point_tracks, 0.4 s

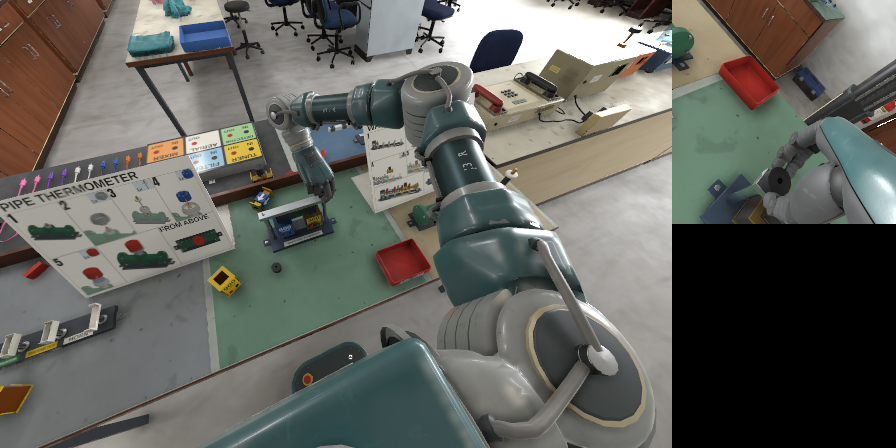R -39 -90 637, 0 54 84, 60 67 -43, 22, tips 17 28 125, 24 65 126, 6 64 125, -10 42 56, -22 41 51. Base. Head -24 57. Camera 658, 0 -54 -84
0: (319.2, 158.2, 0.536)
1: (317.3, 186.9, 0.646)
2: (325.7, 195.8, 0.628)
3: (0.017, 0.028, 0.125)
4: (0.024, 0.065, 0.126)
5: (0.006, 0.064, 0.125)
6: (-0.010, 0.042, 0.056)
7: (-0.022, 0.041, 0.051)
base: (0.000, 0.000, 0.000)
head: (-0.420, 1.000)

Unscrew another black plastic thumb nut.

0: (319.0, 158.2, 0.536)
1: (316.6, 190.9, 0.637)
2: (326.1, 191.1, 0.637)
3: (0.015, 0.045, 0.120)
4: (0.023, 0.055, 0.123)
5: (0.006, 0.057, 0.122)
6: (-0.011, 0.043, 0.056)
7: (-0.021, 0.041, 0.051)
